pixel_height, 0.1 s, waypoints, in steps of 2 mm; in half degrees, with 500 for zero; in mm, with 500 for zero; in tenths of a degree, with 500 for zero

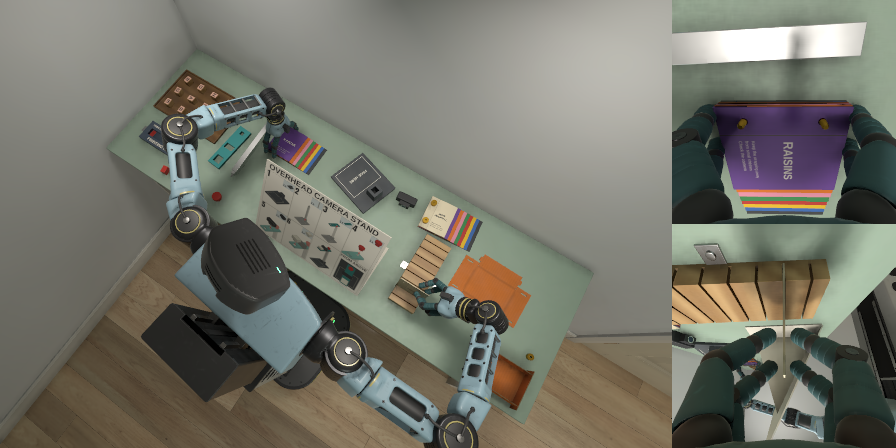R 237 1141 139, -61 71 36, -55 -4 -84, 12, tips 19 -15 131, 19 14 131, -19 14 131, -19 -14 131. L -224 1236 714, -2 100 -1, 56 2 83, 112, tips 19 66 130, 19 -69 129, -19 -69 129, -19 68 129. Base. Camera 2009, -2 95 30, 100 2 0

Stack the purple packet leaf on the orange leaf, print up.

R422293433501500501493t500505500i500495500m500496500r500505500 L280138387500500500493t499494502i500507503m500506502r500497502 B500500500
